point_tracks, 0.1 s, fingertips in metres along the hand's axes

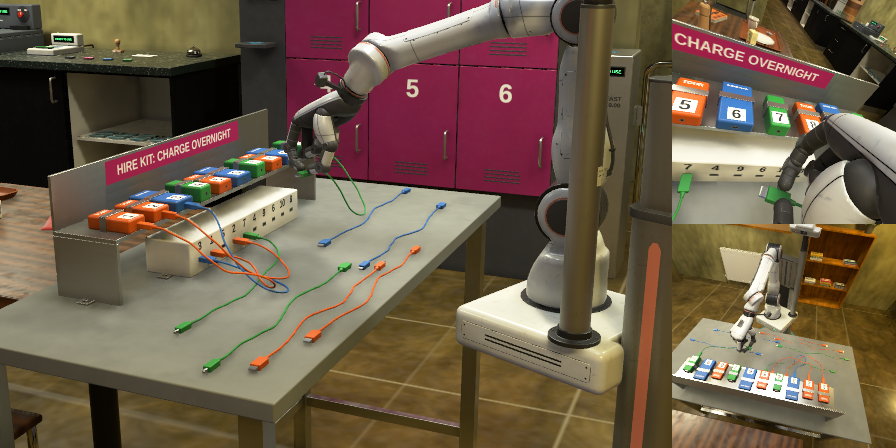R -61 -104 1960, -15 98 16, -61 -22 76, 1, tips 23 51 154, 29 82 157, 9 64 88, -14 61 79, -31 60 72. Base. Camera 1401, 0 -96 -28
0: (314.4, 117.2, 1.940)
1: (309.1, 174.5, 1.952)
2: (303.3, 172.7, 1.968)
3 thumb: (0.023, 0.051, 0.154)
4 index: (0.029, 0.082, 0.157)
5 middle: (0.009, 0.064, 0.088)
6 ring: (-0.014, 0.061, 0.079)
7 little: (-0.031, 0.060, 0.072)
base: (0.000, 0.000, 0.000)

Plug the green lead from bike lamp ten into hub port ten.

0: (317.8, 120.3, 1.948)
1: (310.9, 177.0, 1.963)
2: (307.2, 175.1, 1.981)
3 thumb: (0.029, 0.075, 0.141)
4 index: (0.031, 0.058, 0.142)
5 middle: (0.009, 0.065, 0.088)
6 ring: (-0.014, 0.062, 0.079)
